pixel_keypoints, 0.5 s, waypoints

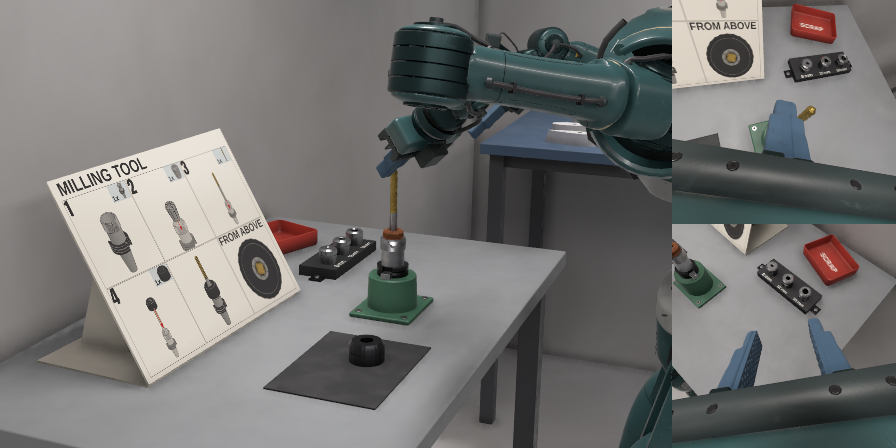R 236 -180 1926, -71 70 -4, -46 -42 78, 50. L 76 -84 1603, -47 46 75, 76 -21 61, 0. Base. Camera 599, 0 -96 -28

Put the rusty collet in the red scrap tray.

R675282500 L613405512582464516555474500 B500500500
